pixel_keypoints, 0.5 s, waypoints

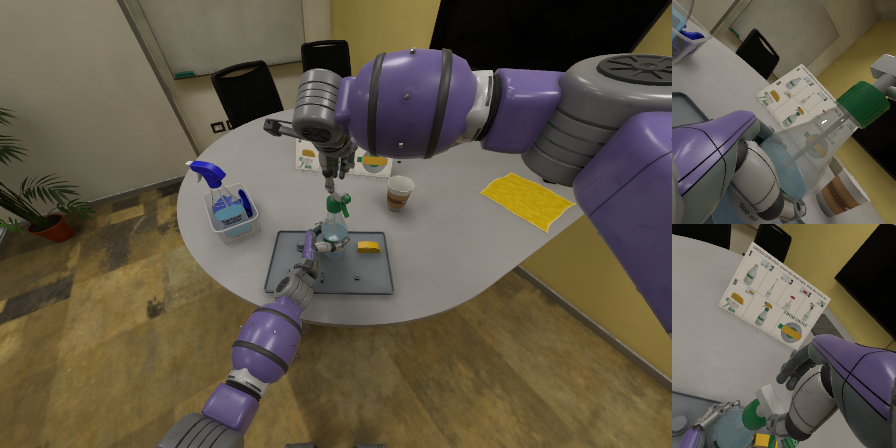R -3 -100 514, 1 67 74, 30 -71 64, 39, tips 15 20 124, 24 74 125, 7 74 125, -10 40 64. L 6 24 659, 82 -32 48, 56 62 -55, 64, tips 16 -10 124, 21 -92 127, 4 -87 125, -12 -89 122. Base. Head 0 48. Camera 590, 0 -67 -74

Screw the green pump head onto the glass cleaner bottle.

R497357499507444503489424496t500499500i500500500m500500500r500500502 L465533500508522506495500494t502473496i501508501m501513498r500504500 B500500500
